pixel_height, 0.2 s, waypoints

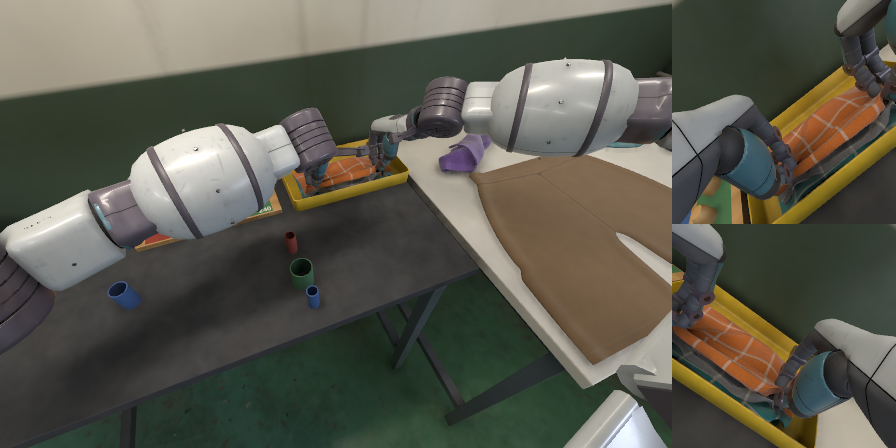R 118 474 631, -5 99 9, -45 -10 89, 0, tips 22 52 153, 30 71 152, 5 63 156. L -52 478 570, -1 99 14, 19 14 -97, 0, tips 22 -53 151, 31 -63 154, 6 -60 154. Head -32 49. Camera 530, 0 75 66, 100 0 0

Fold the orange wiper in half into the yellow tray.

R380162057t501510495i500496499m501500497 L314178053t501496498i499502498m500497498
